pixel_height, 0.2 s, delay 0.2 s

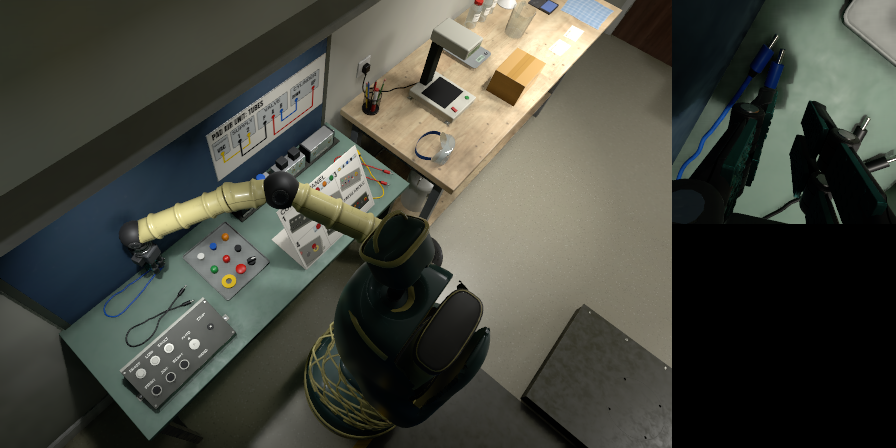R -532 1504 647, 0 100 0, 91 0 -41, 24. Base. Camera 1603, 7 87 49, 100 -8 0

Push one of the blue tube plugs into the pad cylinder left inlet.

R147274055502514505501 B500500500
